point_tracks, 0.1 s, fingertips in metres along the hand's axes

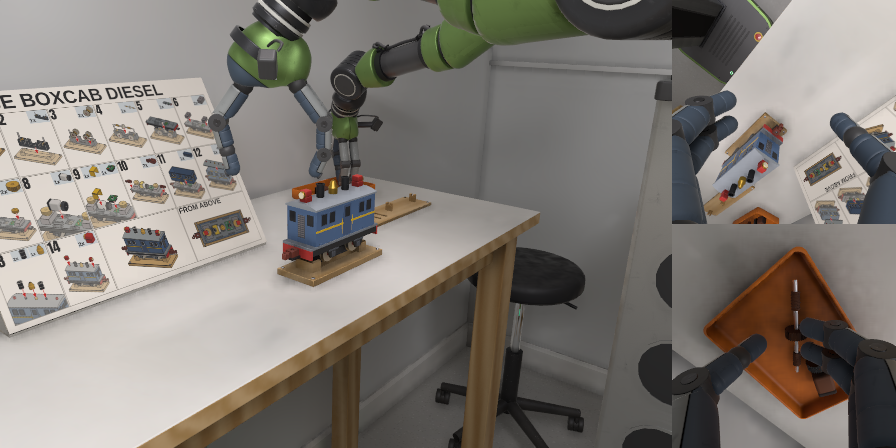R 16 -103 1313, 0 95 32, 29 31 -90, 28, tips 0 -23 146, 12 22 147, -12 21 147. L -71 -71 686, 1 95 32, -100 1 2, 79, tips 0 49 145, 12 -47 147, -12 -47 146. Base. Camera 351, 2 -95 -31
0: (342.5, 121.3, 1.274)
1: (339.1, 173.5, 1.334)
2: (345.8, 178.7, 1.291)
3 thumb: (0.000, -0.023, 0.146)
4 index: (0.012, 0.022, 0.147)
5 middle: (-0.012, 0.021, 0.147)
10: (268.3, 52.8, 0.648)
11: (230.4, 162.0, 0.687)
12: (316.7, 161.0, 0.685)
13 thumb: (0.000, 0.049, 0.145)
14 index: (0.012, -0.047, 0.147)
15 middle: (-0.012, -0.047, 0.146)
base: (0.000, 0.000, 0.000)

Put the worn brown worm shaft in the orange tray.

0: (352.3, 99.5, 1.242)
1: (348.3, 153.9, 1.305)
2: (355.7, 159.0, 1.254)
3 thumb: (0.000, -0.027, 0.145)
4 index: (0.012, 0.026, 0.147)
5 middle: (-0.012, 0.026, 0.147)
10: (268.7, 52.7, 0.648)
11: (230.5, 161.9, 0.687)
12: (317.3, 161.0, 0.685)
14 index: (0.012, -0.048, 0.147)
15 middle: (-0.012, -0.048, 0.146)
